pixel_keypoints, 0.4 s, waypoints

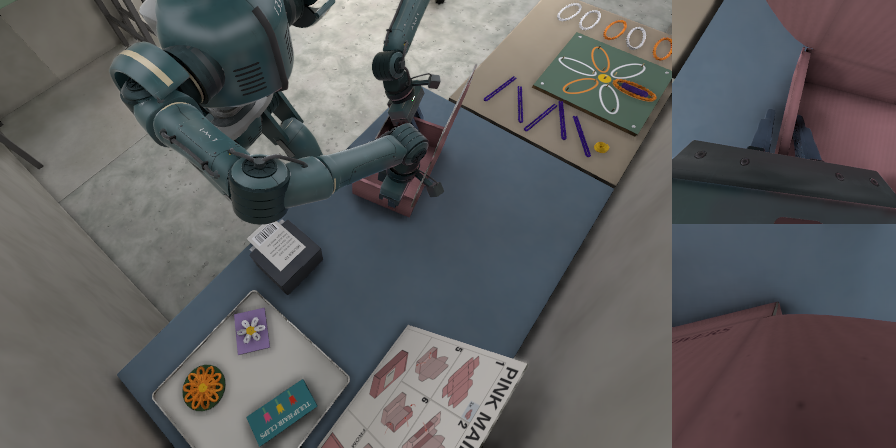R 142 -59 842, 3 44 90, -46 80 -38, 9. L 228 -258 946, 51 53 68, -43 84 -34, 26. Base. Camera 782, -4 -44 -90

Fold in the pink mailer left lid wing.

R564420501558458499555468503 L568268435578338444581320450 B500500500
